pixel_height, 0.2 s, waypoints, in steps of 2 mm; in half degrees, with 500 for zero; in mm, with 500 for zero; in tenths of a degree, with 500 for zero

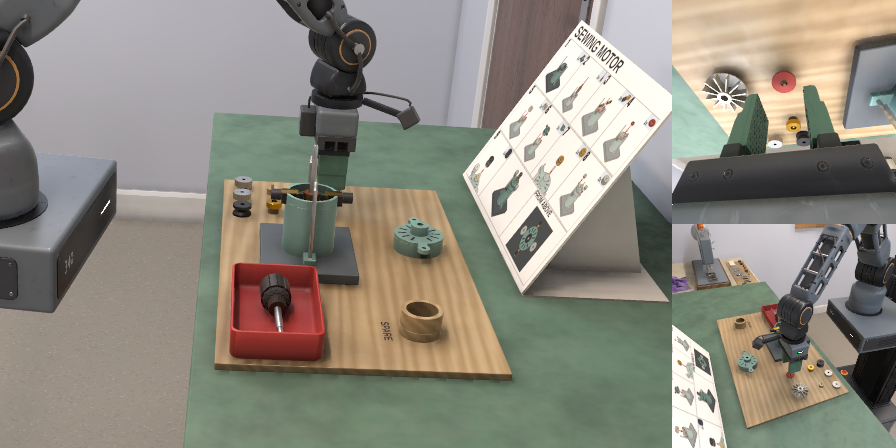R 38 539 1455, 0 100 0, 7 0 -100, 38. Base. Camera 1409, 3 39 92, 100 -8 0

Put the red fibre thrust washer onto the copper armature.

R328184428500500500500 B500500500
